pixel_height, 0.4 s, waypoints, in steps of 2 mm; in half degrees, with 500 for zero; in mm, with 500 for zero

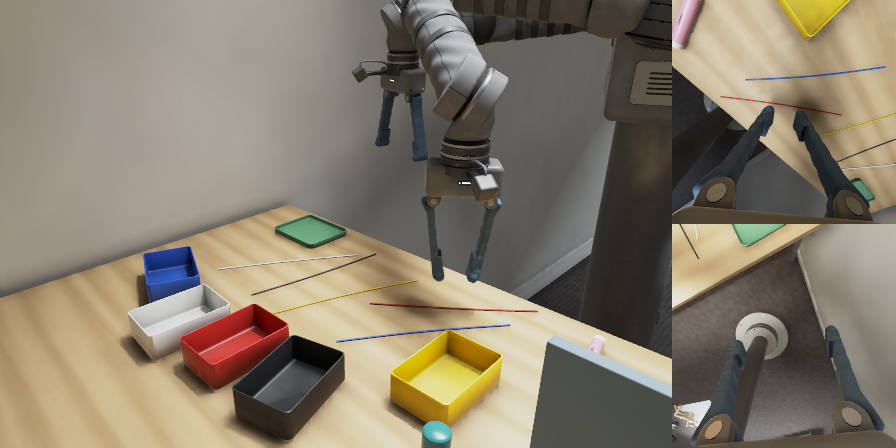R 130 290 1084, 0 100 0, -47 0 88, 124. L 167 365 682, 0 100 0, -99 0 12, 32. Camera 1233, -1 39 92, 100 2 0

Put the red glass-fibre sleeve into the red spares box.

L453300407501497499500
